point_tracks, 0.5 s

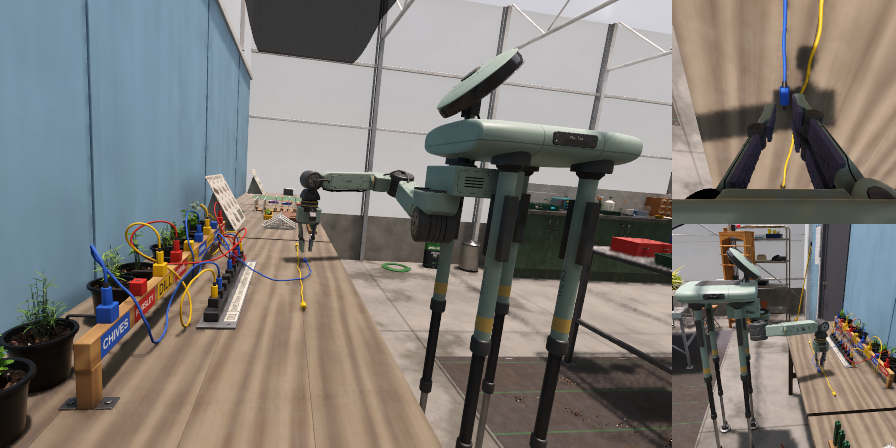R -111 83 1276, -9 98 18, -96 -4 -27, 19. Base. Camera 1174, 8 -98 -16
0: (307.6, 213.7, 1.254)
1: (310.4, 245.6, 1.281)
2: (299.9, 245.3, 1.271)
base: (0.000, 0.000, 0.000)

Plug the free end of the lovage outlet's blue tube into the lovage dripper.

0: (308.0, 225.3, 1.241)
1: (310.7, 257.3, 1.268)
2: (300.2, 257.2, 1.257)
